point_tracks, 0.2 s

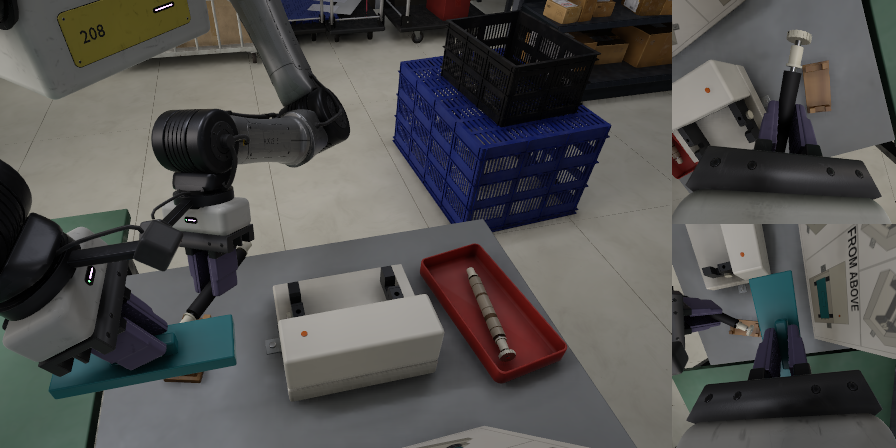R -173 103 420, 42 61 67, 21 66 -73, 13. L -151 70 593, 5 95 29, -90 -8 42, 17. Base. Camera 583, -1 -74 -67
0: (22.7, 265.5, 0.339)
1: (141.5, 324.5, 0.432)
2: (138.1, 355.7, 0.408)
10: (201.9, 185.5, 0.558)
11: (203.3, 277.1, 0.601)
12: (226.5, 281.0, 0.586)
base: (0.000, 0.000, 0.000)

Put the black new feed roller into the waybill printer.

0: (22.3, 265.2, 0.339)
1: (140.6, 330.2, 0.427)
2: (138.5, 349.4, 0.412)
10: (234.1, 181.2, 0.564)
11: (233.1, 272.6, 0.604)
12: (244.4, 276.2, 0.593)
